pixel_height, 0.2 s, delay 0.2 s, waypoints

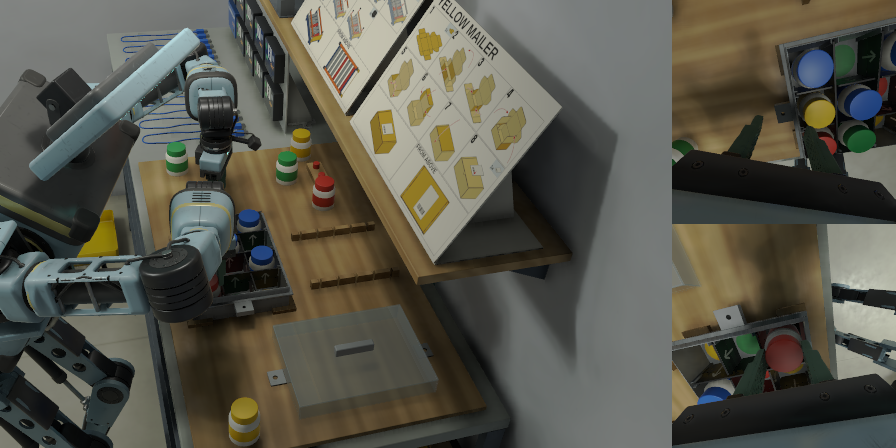R -181 1112 1194, -1 100 0, -96 -1 -30, 46. L -189 1080 1459, 1 100 0, -13 0 -99, 57. Base. Camera 1208, 5 62 78, 100 -8 0

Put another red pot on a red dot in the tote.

R206282088501499499513 L216191128 B500500500
